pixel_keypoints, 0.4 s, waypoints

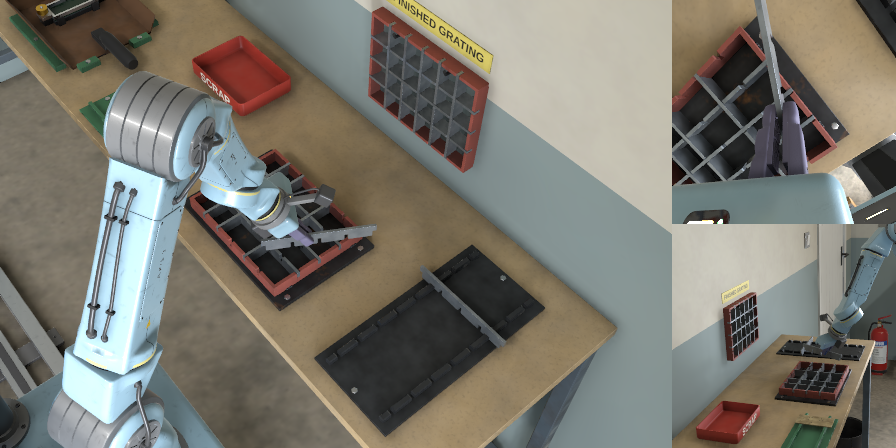R -50 21 1333, 52 46 72, 18 77 -62, 4. Base. Camera 1145, 0 -62 -78

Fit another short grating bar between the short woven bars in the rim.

R397444523431473531438484536 B500500500
